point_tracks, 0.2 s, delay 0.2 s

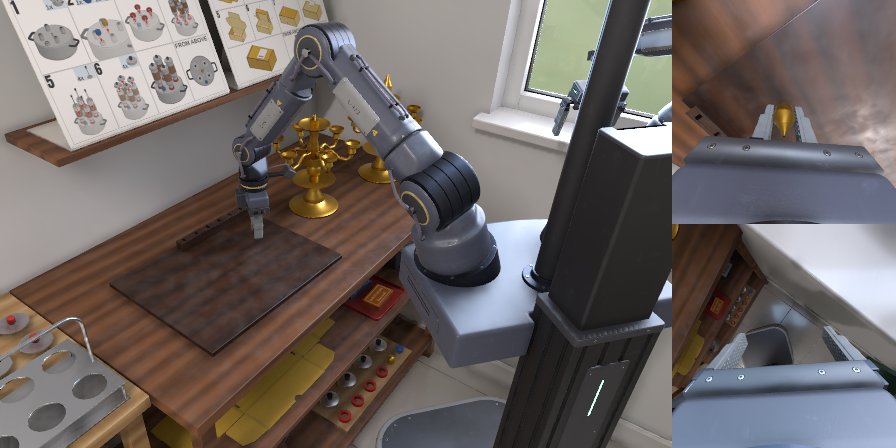R 577 -222 1285, -5 67 74, 100 -2 8, 110. L -196 13 1352, -3 84 55, 30 53 -80, 28. Base. Camera 799, 3 -84 -54
0: (601.1, 85.1, 1.196)
1: (553.7, 129.1, 1.279)
2: (606.7, 128.6, 1.290)
10: (253.4, 186.0, 1.287)
11: (257.8, 233.6, 1.333)
12: (254.3, 223.2, 1.371)
base: (0.000, 0.000, 0.000)

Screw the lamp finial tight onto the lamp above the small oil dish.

0: (601.2, 85.1, 1.196)
1: (553.8, 129.0, 1.279)
2: (606.8, 128.6, 1.290)
10: (260.1, 142.2, 1.255)
11: (264.0, 189.8, 1.312)
12: (260.9, 186.0, 1.328)
